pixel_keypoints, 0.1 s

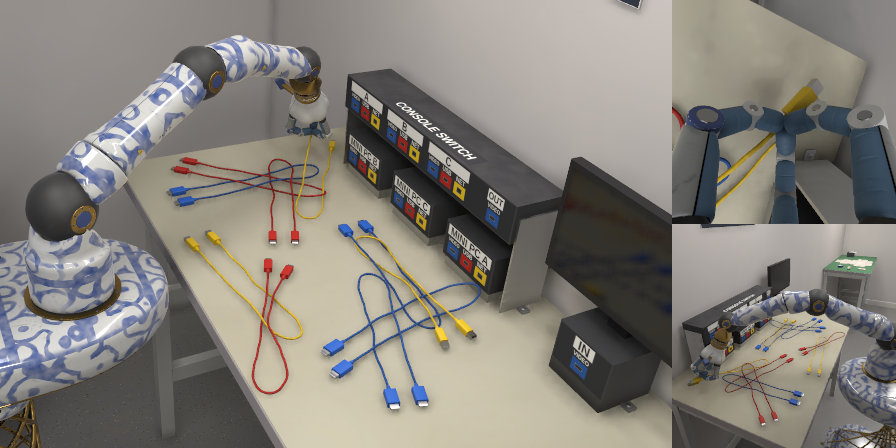R -55 -217 1936, 5 47 88, 95 -29 9, 2, tips 0 -8 132, 8 5 129, -7 6 132. Base. Camera 909, 7 -84 -53

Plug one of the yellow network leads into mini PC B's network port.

R472317500472363500479361500t500505497i500500500m506495496 B500500500
